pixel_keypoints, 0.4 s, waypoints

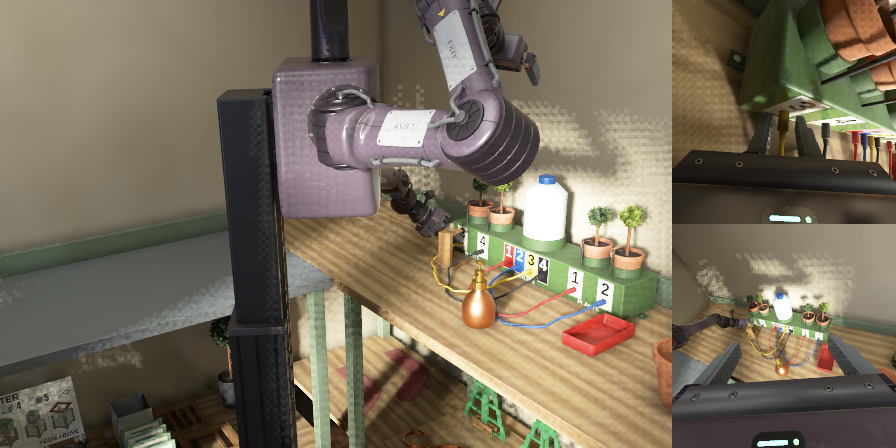R 301 -272 1211, 44 22 87, 84 24 -49, 110. L 370 53 2056, 79 59 15, 40 -33 -85, 28. Base. Camera 758, -4 -95 -32

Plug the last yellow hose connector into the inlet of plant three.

R648230501631268501699282501 L554447492590479492581487492
